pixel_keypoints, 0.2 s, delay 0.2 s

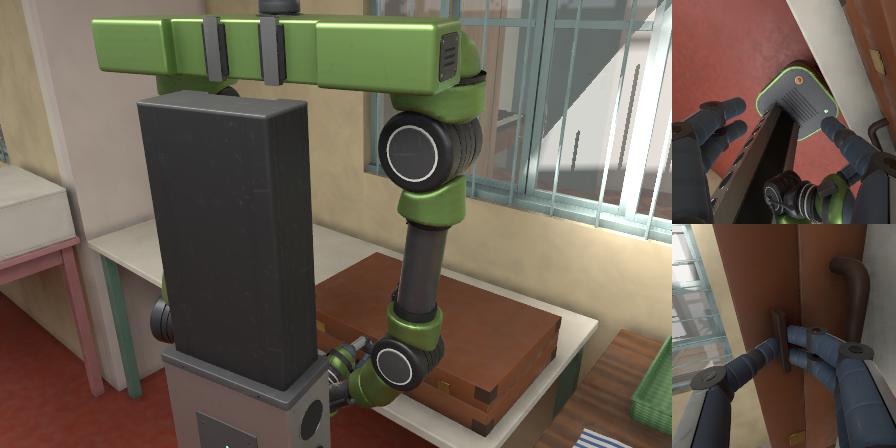R 85 315 1368, 65 -4 76, -17 97 19, 3, tips 0 -11 143, 12 9 145, -12 9 145. L -124 216 1406, -14 95 29, 97 8 22, 69, tips 0 44 145, 12 -43 147, -12 -42 146. Base. Camera 1699, -2 -92 -39

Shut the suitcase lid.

R502707502536683501533700502t500497500i500502500m500503500 L456561500468628501430626499t500500500i500500500m500499500 B500500500
